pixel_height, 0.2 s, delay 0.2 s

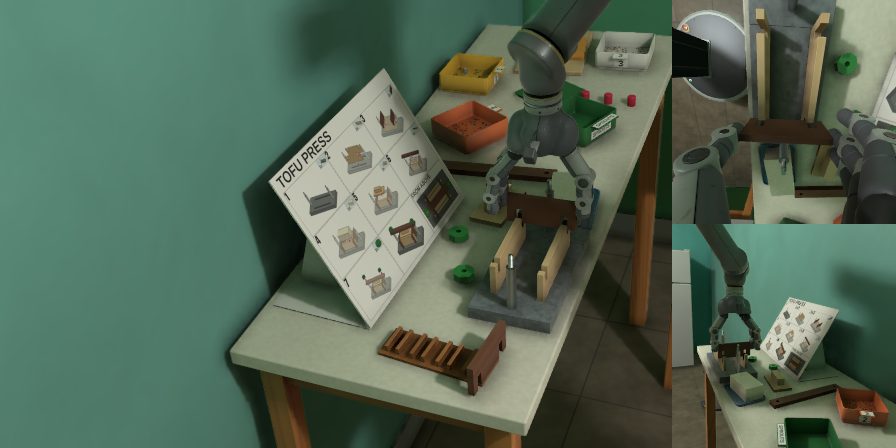R 243 896 1349, 0 100 -1, -90 1 43, 114, tips 0 -67 180, 30 78 178, 0 70 180, -30 79 178. Base. Camera 1015, -7 55 83, 99 12 0

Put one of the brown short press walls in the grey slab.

R542204108500500500485t500509501i500500500m500488501r500500500 B500500500
